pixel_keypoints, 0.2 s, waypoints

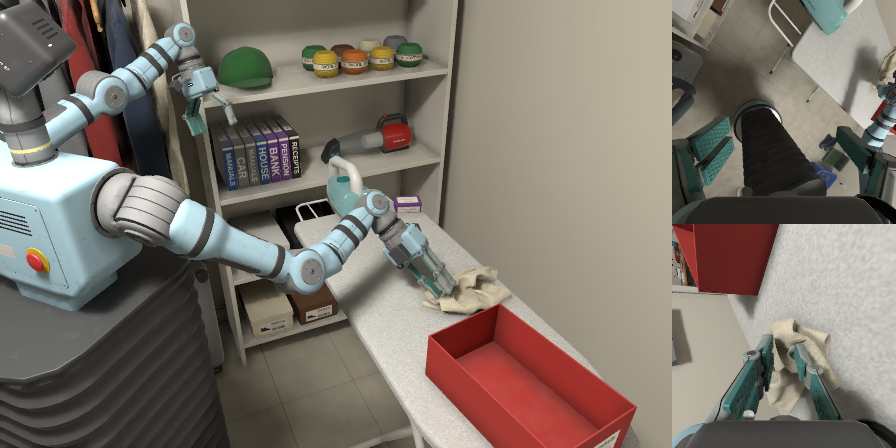R 230 137 1113, 66 75 3, -60 50 62, 27. L -305 -242 1290, 31 90 30, 79 -7 -61, 120. Camera 1624, -3 -86 -52

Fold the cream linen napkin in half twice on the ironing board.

R564533505605590509595598501 L362288500
